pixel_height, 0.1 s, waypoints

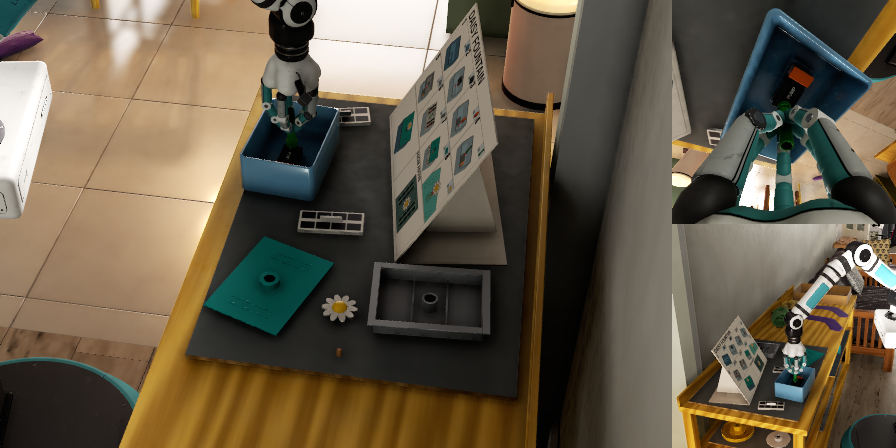R -80 1226 1653, -2 100 1, -78 -2 63, 9, tips 0 -10 147, 11 -4 147, 8 12 147, -8 11 147, -11 -3 146. Base. Camera 1338, 0 67 75, 100 0 0

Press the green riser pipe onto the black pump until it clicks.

R291125104500500500491t500516490i479510484m485479483r519481481l513505492 B500500500
